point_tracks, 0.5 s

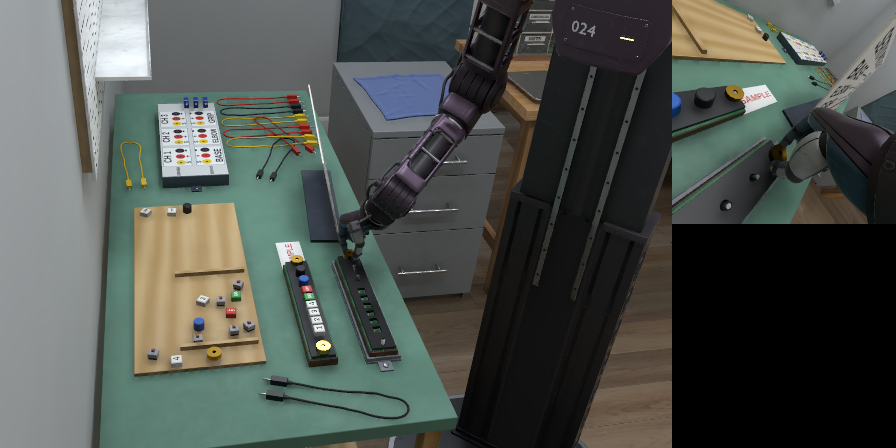R 27 56 1491, -8 84 54, -54 -49 69, 9, tips 11 24 104, 13 54 105, 6 37 55, -8 34 49, -18 33 45. Base. Camera 896, 7 -84 -54
0: (354.2, 199.2, 1.426)
1: (352.8, 255.2, 1.481)
2: (344.6, 247.6, 1.501)
3: (0.011, 0.024, 0.104)
4: (0.013, 0.054, 0.105)
5: (0.006, 0.037, 0.055)
6: (-0.008, 0.034, 0.049)
7: (-0.018, 0.033, 0.045)
base: (0.000, 0.000, 0.000)

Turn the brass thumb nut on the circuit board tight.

0: (354.0, 199.3, 1.426)
1: (349.8, 254.4, 1.482)
2: (347.5, 248.6, 1.498)
3: (0.014, 0.039, 0.100)
4: (0.015, 0.040, 0.101)
5: (0.006, 0.038, 0.053)
6: (-0.009, 0.035, 0.048)
7: (-0.018, 0.035, 0.043)
